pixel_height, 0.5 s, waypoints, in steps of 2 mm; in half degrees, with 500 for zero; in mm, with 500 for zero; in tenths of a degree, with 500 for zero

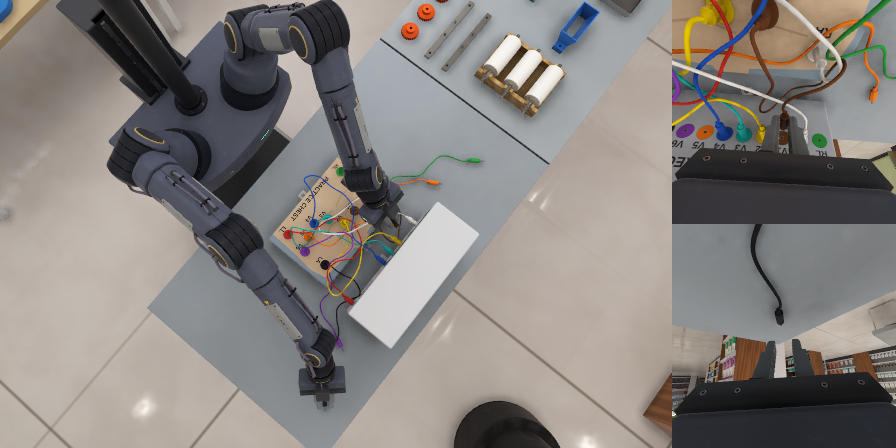R -36 1211 -278, 5 71 -70, 100 -1 6, 22. L 139 1161 187, 38 87 -31, 63 0 78, 11. Base. Camera 2131, -1 99 15, 100 1 0

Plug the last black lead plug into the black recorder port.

R323399440500500501500 L398225486500500500489 B500500500
